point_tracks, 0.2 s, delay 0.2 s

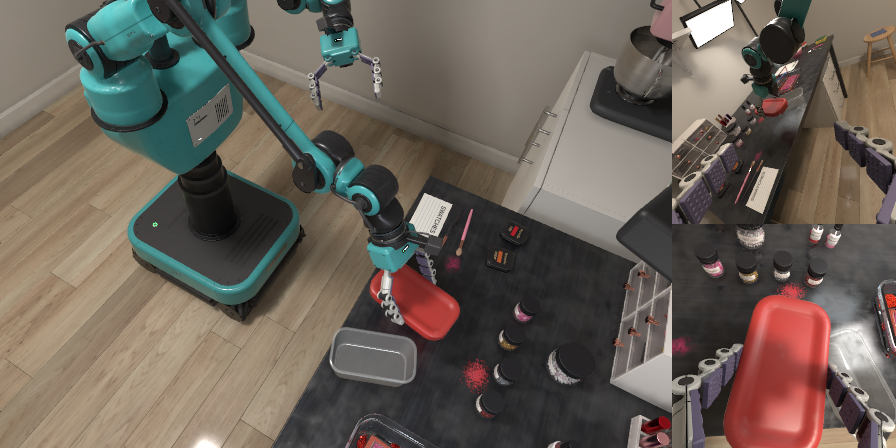R 150 144 868, 35 78 52, -65 60 -47, 97. L 26 -259 956, 10 96 -27, -97 16 20, 116. Camera 886, 5 -58 -81
0: (395.4, 251.3, 0.807)
1: (429.6, 278.0, 0.896)
2: (395.3, 319.2, 0.841)
10: (340.9, 52.5, 0.988)
11: (316.4, 107.9, 0.970)
12: (378.7, 94.0, 0.942)

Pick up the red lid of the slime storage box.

0: (372.3, 288.3, 0.756)
1: (404.0, 297.4, 0.862)
2: (387.0, 349.0, 0.808)
10: (340.8, 52.6, 0.988)
11: (316.3, 108.0, 0.970)
12: (378.6, 94.1, 0.942)
